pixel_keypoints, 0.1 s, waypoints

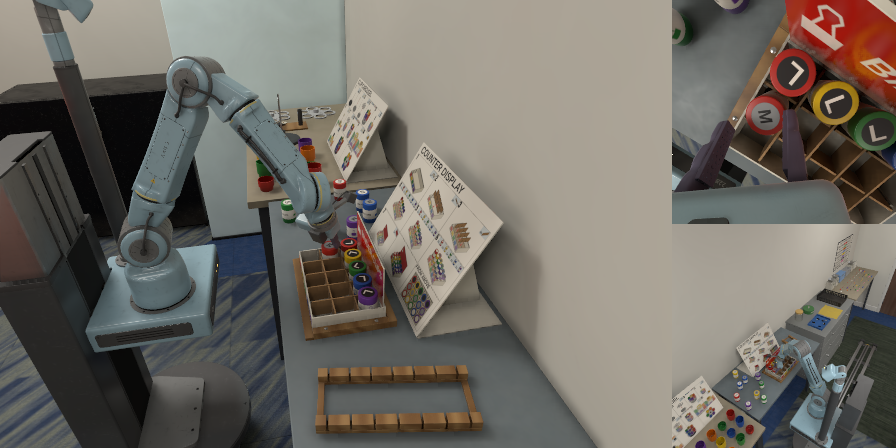R -4 47 1090, 27 59 76, 82 27 -51, 53. Base. Camera 694, -4 -85 -52

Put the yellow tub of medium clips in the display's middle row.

R476444539479483535502495537 B500500500
